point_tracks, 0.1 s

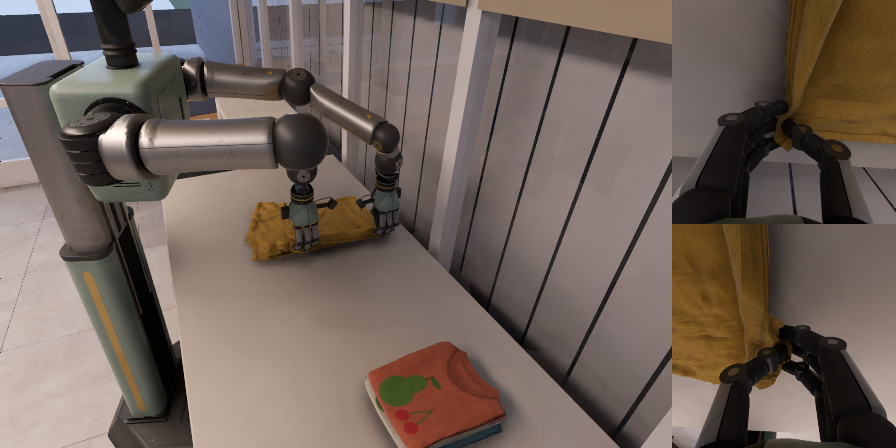R -93 54 1163, -4 81 59, 43 55 -72, 0, tips 0 -5 143, 23 1 144, 0 12 148, -23 1 144. L 138 13 1283, -3 81 59, -44 -54 72, 1, tips 0 6 142, 23 -5 144, 0 -12 147, -23 -5 144. Base. Camera 754, 1 -83 -55
0: (301.3, 206.7, 1.092)
1: (300.3, 240.4, 1.170)
2: (302.9, 244.6, 1.156)
3: (0.000, -0.005, 0.143)
4: (0.023, 0.001, 0.144)
5: (0.000, 0.012, 0.148)
6: (-0.023, 0.001, 0.144)
10: (383.6, 194.1, 1.213)
11: (378.0, 225.4, 1.290)
12: (381.5, 229.1, 1.275)
13: (0.000, 0.006, 0.142)
14: (0.023, -0.005, 0.144)
15: (0.000, -0.012, 0.147)
16: (-0.023, -0.005, 0.144)
base: (0.000, 0.000, 0.000)

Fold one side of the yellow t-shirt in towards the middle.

0: (303.0, 210.6, 1.086)
1: (302.3, 244.8, 1.162)
2: (305.0, 249.0, 1.147)
3: (0.000, 0.003, 0.140)
5: (0.000, 0.001, 0.144)
10: (383.3, 194.9, 1.215)
11: (378.3, 226.7, 1.291)
12: (381.6, 230.1, 1.276)
13: (0.000, -0.001, 0.139)
14: (0.023, -0.003, 0.144)
15: (0.000, -0.004, 0.144)
